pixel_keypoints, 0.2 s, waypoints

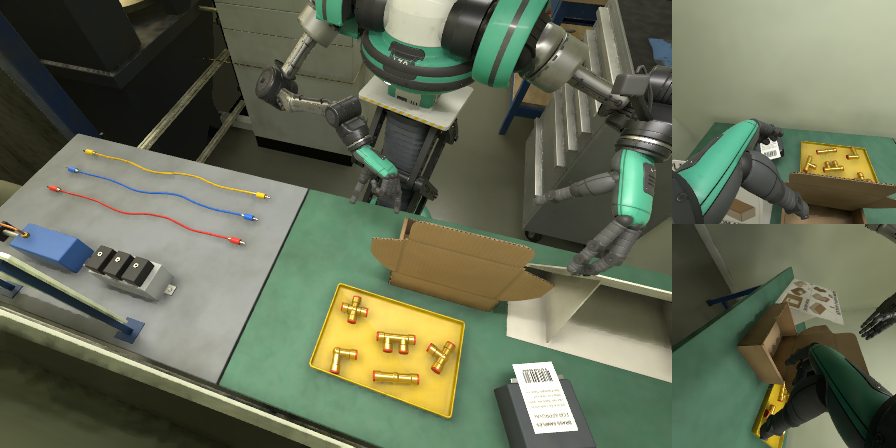R 95 -48 800, -13 92 37, 95 22 -23, 64, tips 15 -9 124, 15 97 125, 6 44 74, -10 40 66, -21 39 60. L 334 11 506, -52 50 69, -12 -85 52, 96, tips 15 12 123, 21 -106 124, 4 -106 125, -13 -107 122, -28 -104 102. Base. Camera 783, -3 -55 -84

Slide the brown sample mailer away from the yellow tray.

R573412479546482476574493481t500512501i500488500m500500500r500501500l500500500 L815442500705464500740564500 B500500500
